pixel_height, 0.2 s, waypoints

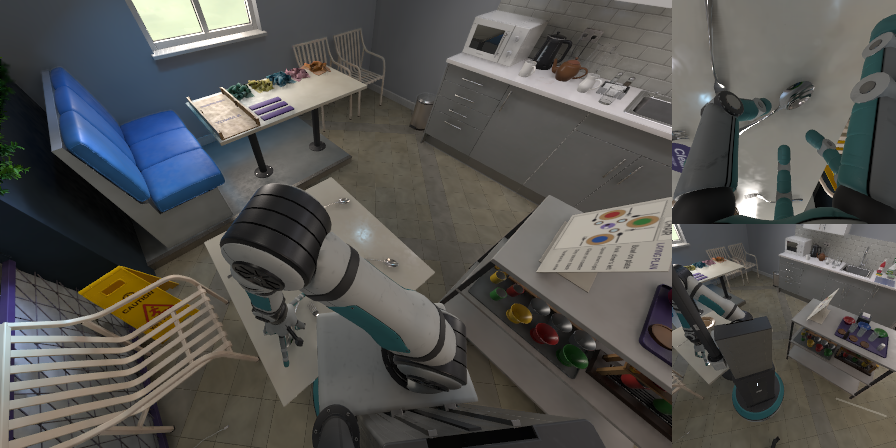R -175 859 177, 1 100 1, -99 1 16, 59, tips 0 -38 147, 113 -37 129, 22 31 147, -22 30 147, -113 -36 129. Base. Head -5 54. Camera 947, 0 81 59, 100 0 0

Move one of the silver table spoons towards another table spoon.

R286332052500501500501t500500500i500500500m500500500r500500500l500500500 B500500500
